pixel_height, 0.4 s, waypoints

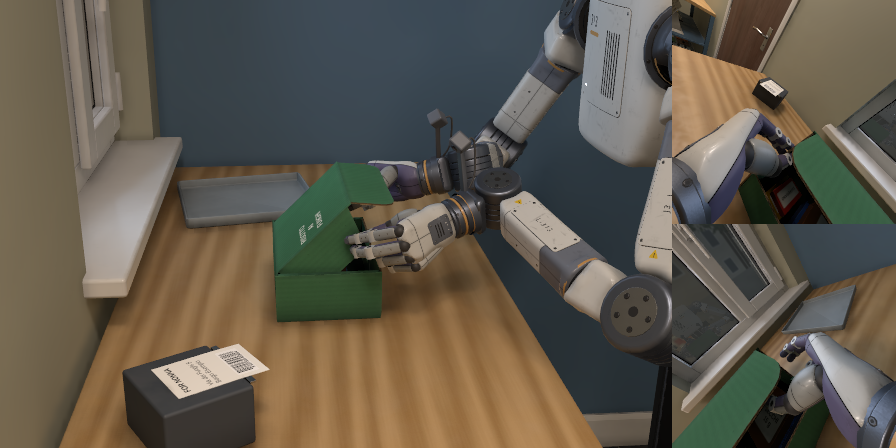R 9 461 1378, -83 34 -44, -47 0 88, 66, tips 15 7 125, 24 87 125, 7 88 125, -10 41 65, -21 39 58. L 29 458 1163, -91 33 26, 27 0 96, 0, tips 15 -37 124, 23 -51 126, 6 -51 124, -10 -43 56, -22 -42 51. Base. Camera 579, 0 35 94, 100 0 0

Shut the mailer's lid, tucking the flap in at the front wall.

R356183135506478493499t500500500i500500500m500500500r500500501l500500501 L356243118499501499501t503478491i496516493m500503498r500501500l501501501 B500500500
